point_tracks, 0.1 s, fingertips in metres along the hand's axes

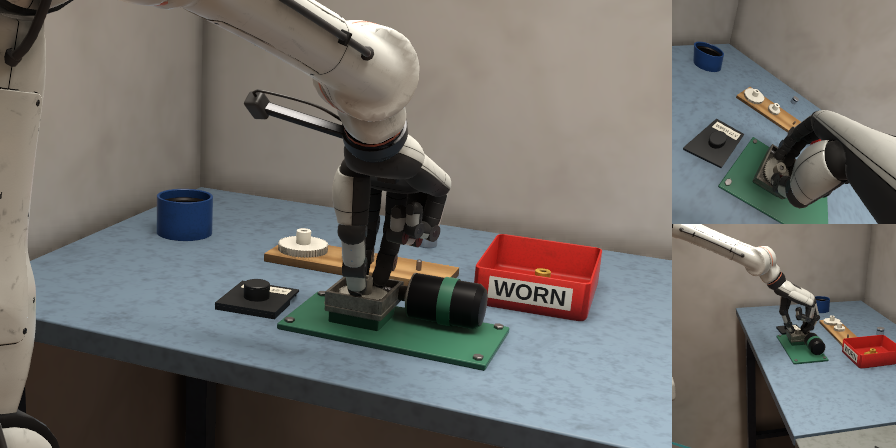R 32 58 1164, -9 94 33, 36 -27 89, 24, tips 22 46 175, 33 91 178, 9 92 178, -14 58 85, -31 57 77. Camera 440, 5 -96 -28
0: (373.7, 172.4, 1.125)
1: (356.5, 280.0, 1.144)
2: (369.5, 267.7, 1.183)
3 thumb: (0.022, 0.046, 0.175)
4 index: (0.033, 0.091, 0.178)
5 middle: (0.009, 0.092, 0.178)
6 ring: (-0.014, 0.058, 0.085)
7 little: (-0.031, 0.057, 0.077)

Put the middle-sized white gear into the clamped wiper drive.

0: (373.2, 168.9, 1.123)
1: (354.3, 278.3, 1.138)
2: (370.4, 263.2, 1.186)
3 thumb: (0.021, 0.034, 0.177)
4 index: (0.034, 0.091, 0.178)
5 middle: (0.009, 0.091, 0.178)
6 ring: (-0.014, 0.058, 0.090)
7 little: (-0.031, 0.057, 0.080)
